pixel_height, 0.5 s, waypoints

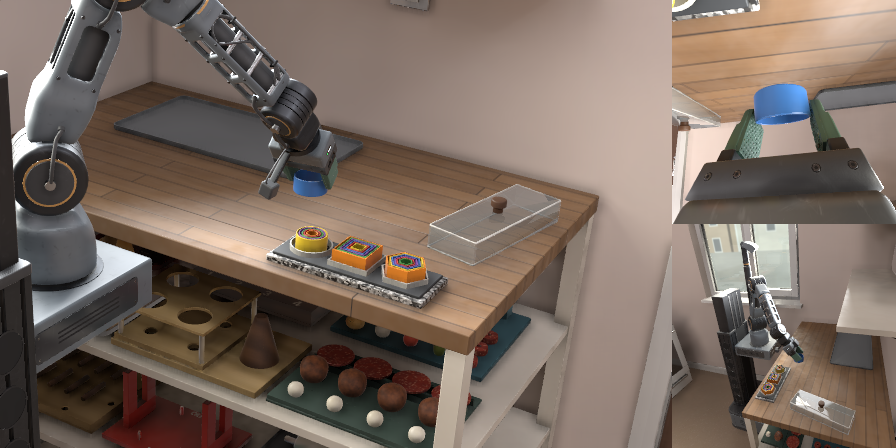R 8 721 1754, 23 79 56, -93 0 38, 59. Base. Camera 827, 3 42 91, 100 -7 0

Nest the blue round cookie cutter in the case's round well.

R314200099500501501495 B500500500
